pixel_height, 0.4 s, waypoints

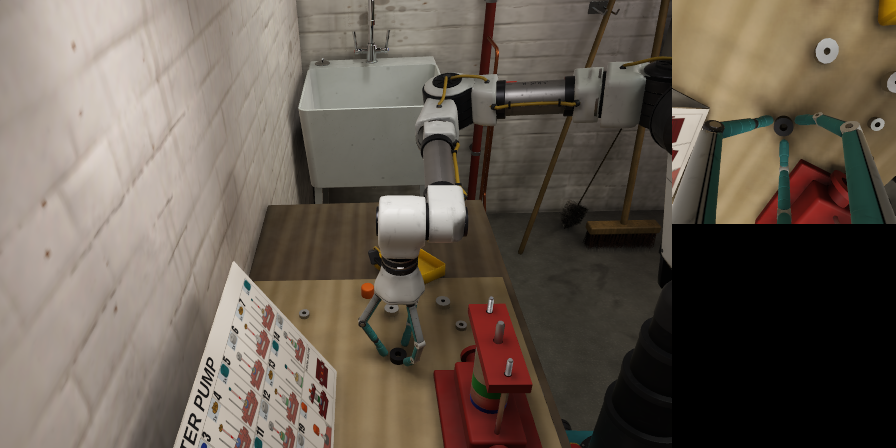R 77 756 697, 0 100 0, 100 0 -3, 39, tips 0 -26 200, 22 13 199, -22 13 199. Camera 788, -3 56 83, 100 5 0

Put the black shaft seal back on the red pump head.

R397353024500501500486t500509500i493496500m505497500
